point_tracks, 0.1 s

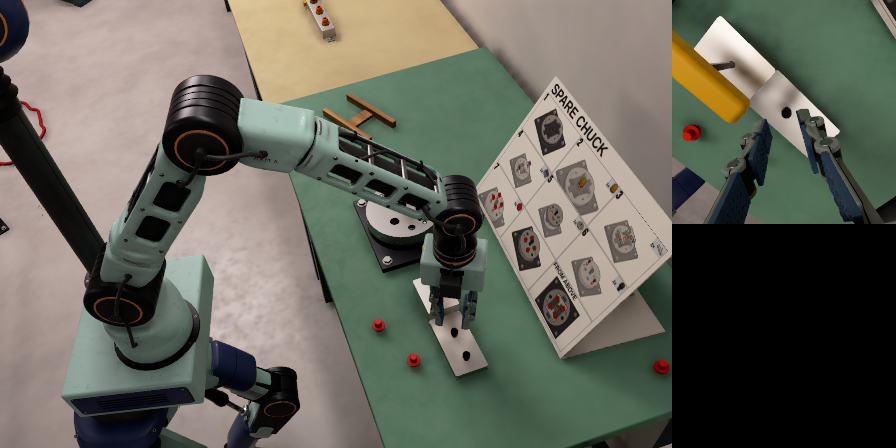R 199 156 1083, 13 64 76, 96 10 -25, 32. Base. Camera 1015, -12 -66 -75
0: (452.8, 273.6, 0.992)
1: (436.6, 312.2, 1.089)
2: (467.2, 316.4, 1.076)
base: (0.000, 0.000, 0.000)

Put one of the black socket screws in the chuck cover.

0: (452.2, 275.6, 0.999)
1: (435.9, 314.6, 1.095)
2: (466.4, 318.6, 1.083)
